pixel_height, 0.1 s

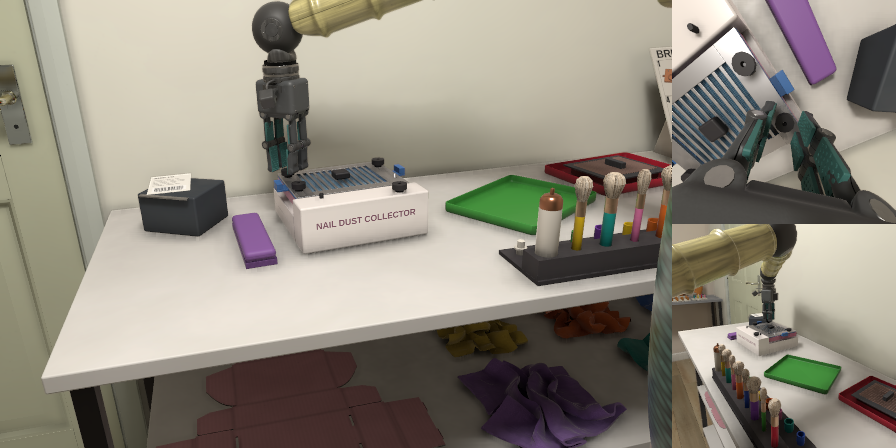R -101 273 1022, 0 100 0, -85 0 53, 32. Base. Camera 387, -2 37 93, 100 4 0

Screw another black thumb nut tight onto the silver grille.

R287160113500450500500
